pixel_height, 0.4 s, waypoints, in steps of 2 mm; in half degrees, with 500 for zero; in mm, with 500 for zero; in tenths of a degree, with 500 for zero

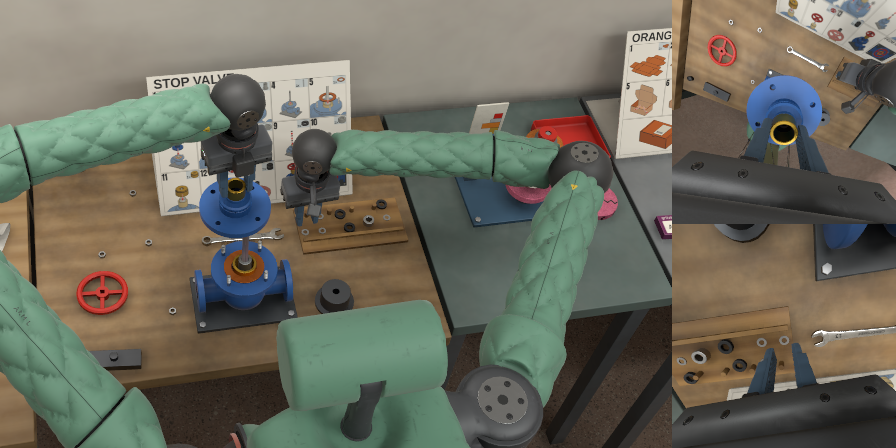R 92 1602 1252, 0 100 0, -96 0 -29, 23. L -50 1314 1088, 0 100 0, 93 0 38, 34. Base. Camera 2437, 8 79 61, 100 -10 0

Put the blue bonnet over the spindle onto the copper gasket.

R306217417500500500500 L246196555500500500466 B500500500
